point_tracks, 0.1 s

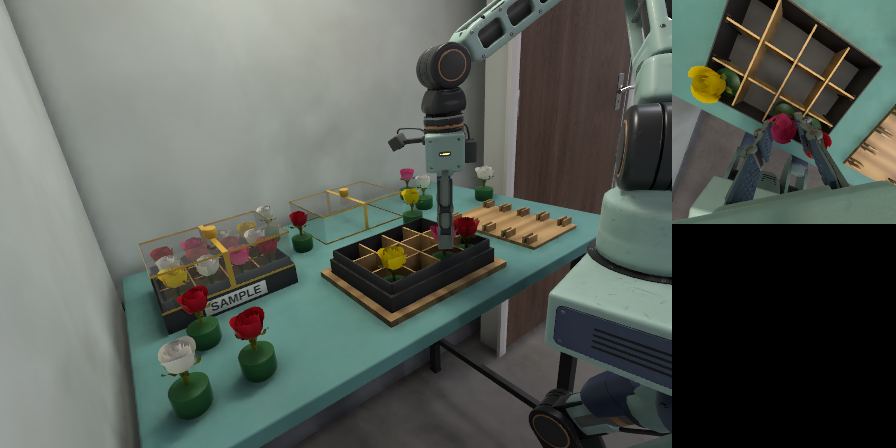R 199 15 673, 11 93 34, 23 -36 90, 37. Base. Camera 371, -12 -93 -35
0: (443.0, 166.5, 0.632)
1: (444.6, 237.2, 0.647)
2: (443.3, 225.4, 0.698)
base: (0.000, 0.000, 0.000)

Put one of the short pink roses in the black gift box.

0: (443.1, 168.5, 0.633)
1: (444.4, 239.0, 0.648)
2: (443.2, 227.2, 0.699)
